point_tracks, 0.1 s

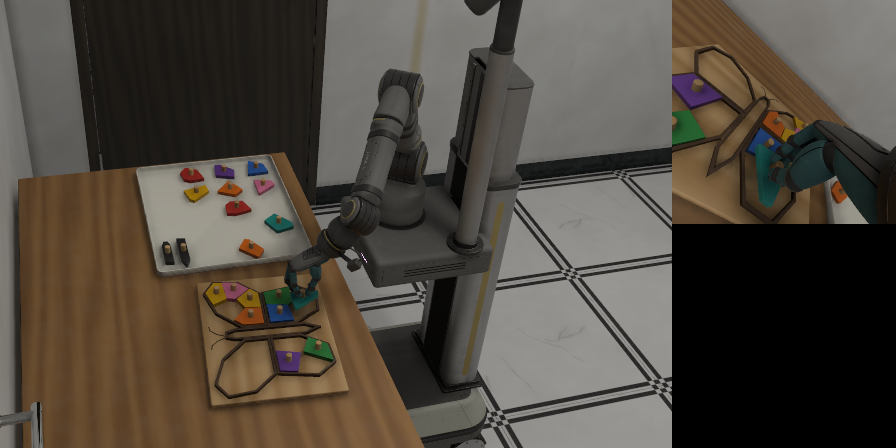R -70 140 1819, -7 81 58, -100 -4 -7, 5, tips 12 29 104, 20 45 106, 6 48 105. Base. Camera 2053, 6 -81 -59
0: (304.3, 244.3, 1.750)
1: (307.5, 290.0, 1.820)
2: (295.7, 289.7, 1.819)
3: (0.012, 0.029, 0.104)
4: (0.020, 0.045, 0.106)
5: (0.006, 0.048, 0.105)
base: (0.000, 0.000, 0.000)

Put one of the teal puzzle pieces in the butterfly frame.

0: (304.5, 246.7, 1.752)
1: (306.0, 292.2, 1.823)
2: (296.5, 291.9, 1.821)
3: (0.013, 0.036, 0.102)
4: (0.019, 0.042, 0.104)
5: (0.005, 0.045, 0.103)
